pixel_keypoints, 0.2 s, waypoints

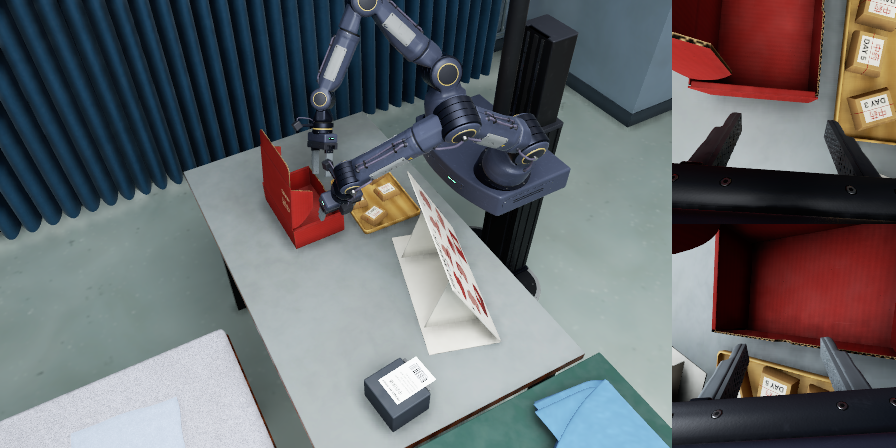R -45 -166 1873, -2 98 21, -51 -19 84, 69. L -1 -38 1724, -15 37 92, 89 -35 28, 80. Base. Camera 2132, -6 -69 -72

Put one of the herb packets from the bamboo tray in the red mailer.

R502371486510432487495427487 L505454500514470500483488500 B500500500
